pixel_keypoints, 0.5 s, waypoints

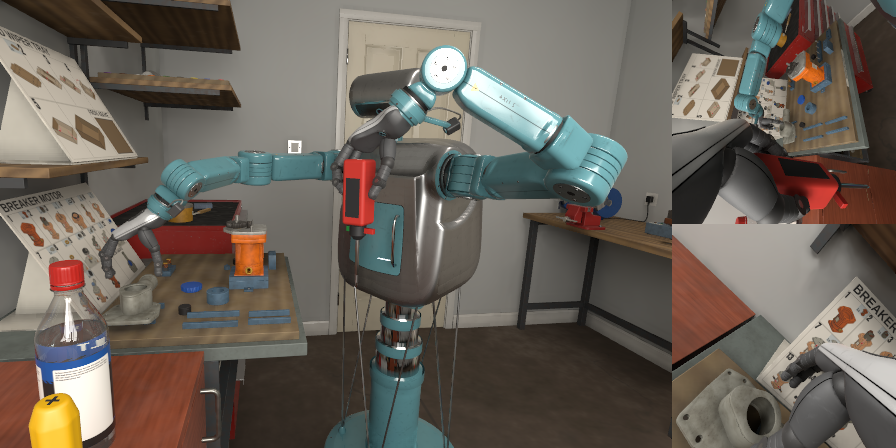R -432 100 852, -3 98 19, -98 0 -18, 81, tips 15 -1 124, 21 95 126, 4 95 125. L 39 -58 664, -25 96 -11, 80 14 -58, 36, tips 16 -21 124, 22 -72 126, 5 -72 125. Base. Camera 392, 3 -98 -19

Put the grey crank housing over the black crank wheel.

R297520512327600512273602511t500500500i500500500m500500500 L539346500532448507512445494t502473492i498519494m500508498 B500500500
